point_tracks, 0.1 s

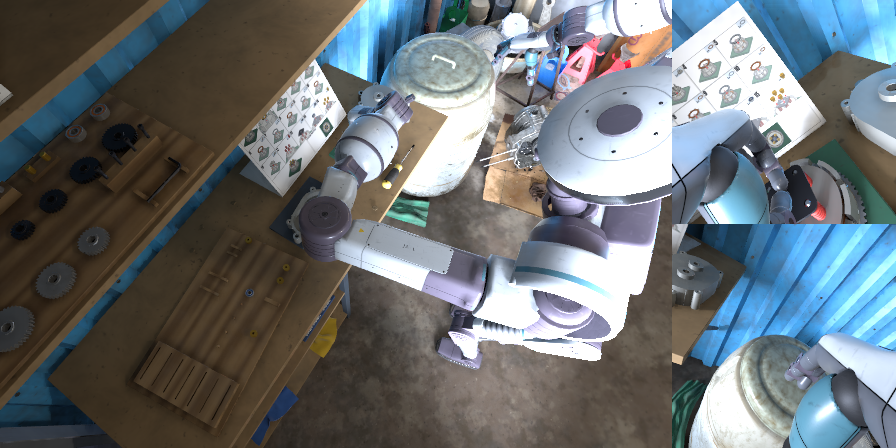R 613 -531 1368, 6 43 90, -68 -64 35, 119, tips 21 -14 152, 30 130 154, 6 130 155. L 90 -301 1354, 3 43 90, 79 54 -28, 0, tips 24 -45 133, 27 -68 136, 9 -56 78. Base. Camera 1185, -5 -43 -90
0: (525.3, 39.9, 1.260)
1: (529.5, 79.7, 1.344)
2: (495.7, 59.4, 1.393)
3: (0.021, -0.014, 0.152)
4: (0.030, 0.130, 0.154)
5: (0.006, 0.130, 0.155)
10: (362.6, 110.8, 1.246)
11: (363.7, 136.3, 1.351)
12: (358.9, 133.6, 1.357)
13: (0.024, -0.045, 0.133)
14: (0.027, -0.068, 0.136)
15: (0.009, -0.056, 0.078)
base: (0.000, 0.000, 0.000)

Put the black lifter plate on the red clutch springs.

10: (362.6, 110.8, 1.247)
11: (363.8, 136.3, 1.353)
12: (359.0, 133.5, 1.358)
13: (0.025, -0.052, 0.130)
14: (0.028, -0.061, 0.132)
